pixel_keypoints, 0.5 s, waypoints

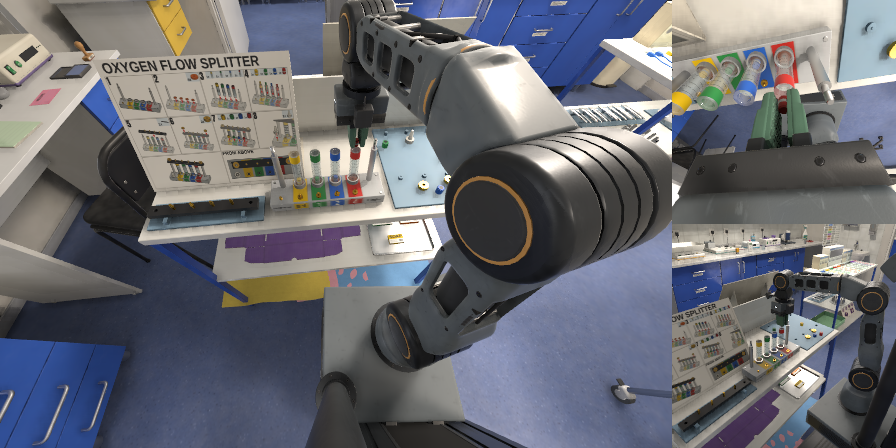R 46 -192 497, 0 52 86, 99 -9 6, 11. Base. Camera 495, 0 -52 -86

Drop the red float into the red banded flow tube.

R524301540514382532524380531 B500500500
